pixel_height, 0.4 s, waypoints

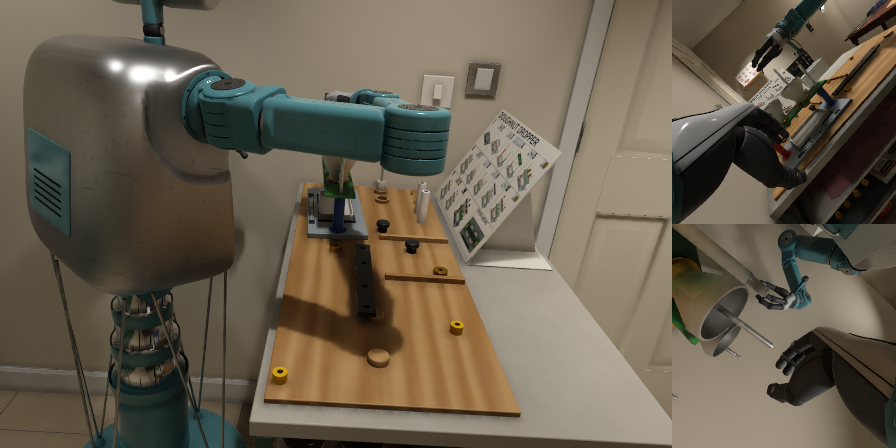R 49 238 1209, 27 11 96, -96 -3 28, 25, tips 15 26 124, 22 67 125, 5 66 125. L -181 390 1314, 41 91 -11, -88 42 23, 54, tips 15 -12 125, 21 -81 126, 4 -82 125. Base. Camera 532, 3 41 91, 100 -7 0

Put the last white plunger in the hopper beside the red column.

R380097287500519498501t500500500i500499500m500500500 L255149142500500500501t500500500i500500500m500500500 B500500500
